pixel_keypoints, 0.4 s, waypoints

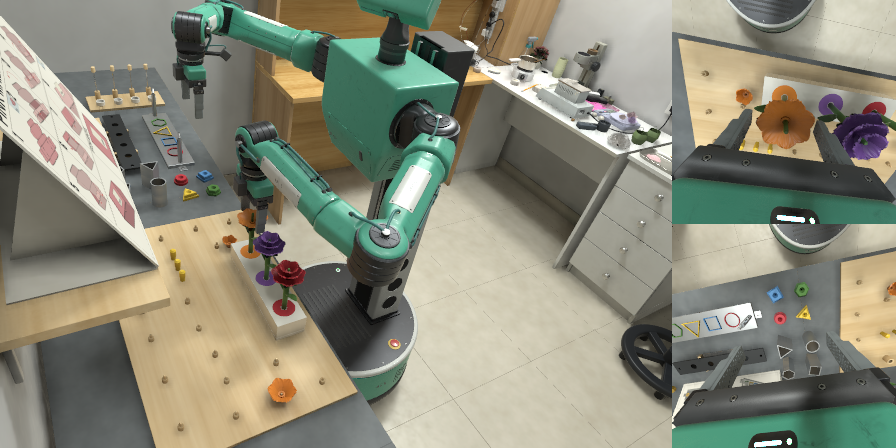R -397 -331 1383, -15 78 61, 48 60 -64, 110. L -199 -17 1196, -15 78 60, 49 59 -65, 83. Base. Camera 922, 15 -77 -62

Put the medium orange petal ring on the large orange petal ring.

R355257500 L419414487426498488408461488 B500500500
